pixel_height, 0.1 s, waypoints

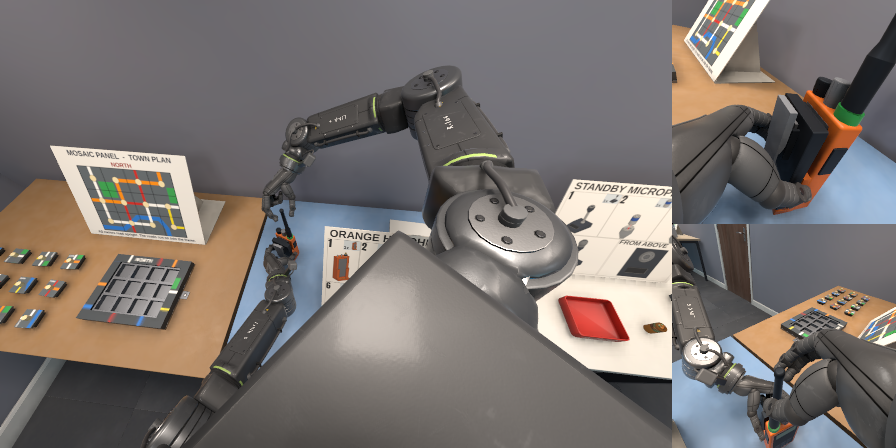R -137 508 356, 16 82 -54, -96 0 -29, 27, tips 13 19 104, 20 59 105, 5 59 105, -8 34 55, -18 32 50. L -161 691 345, 35 56 75, 91 1 -42, 51, tips 14 -8 104, 21 -72 105, 5 -72 105, -9 -36 47, -18 -35 42. Base. Head -45 57. Camera 738, 0 84 54, 100 0 0

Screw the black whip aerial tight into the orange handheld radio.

R284221198503498500501t500500500i500500500m500500500r500500500l500500500 L285250044499501500485t500463490i498520497m500517497r501501500l500500500 B500500501 E501500
